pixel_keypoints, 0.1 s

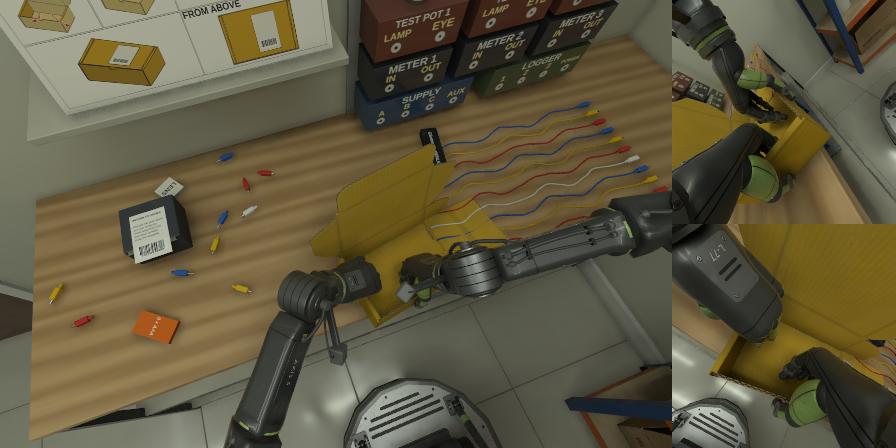R 161 149 703, 3 73 68, -33 -64 70, 35, tips 15 31 124, 20 76 126, 4 87 125, -12 93 121, -28 93 108. L 46 140 721, -4 26 96, -93 34 -14, 10, tips 14 -33 124, 21 -58 125, 4 -57 124, -13 -55 122, -28 -55 109. Base. Camera 1539, -1 -43 -90

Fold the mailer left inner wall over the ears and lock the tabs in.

R591561490577616521572604483t502506494i501488496m500483499r500485500l500487502 L529589497517600498526594496t506464482i499519492m500508496r500501500l500499500 B500500500
